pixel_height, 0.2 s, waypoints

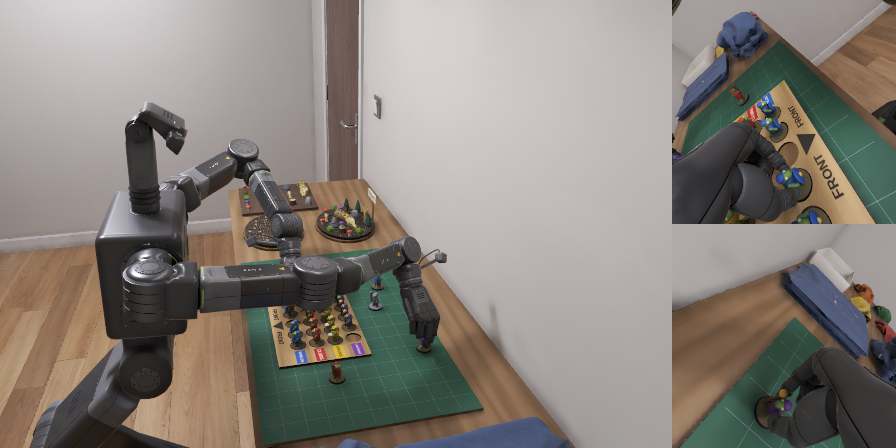R 211 829 1148, 0 100 0, 36 0 -93, 6, tips 15 29 125, 16 57 126, 6 44 70, -10 40 63, -21 39 57. L -135 832 1308, 1 100 0, -22 0 98, 5, tips 15 -32 125, 15 -61 126, 6 -43 69, -10 -41 61, -21 -39 56. Base. Camera 875, 0 41 91, 100 1 0

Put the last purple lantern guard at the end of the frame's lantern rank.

R423328074500491501494t500504499i500496499m500500500r500500500l500500500 L289306042500500500502t500502500i500498500m500500500r500500500l500500500 B500500500
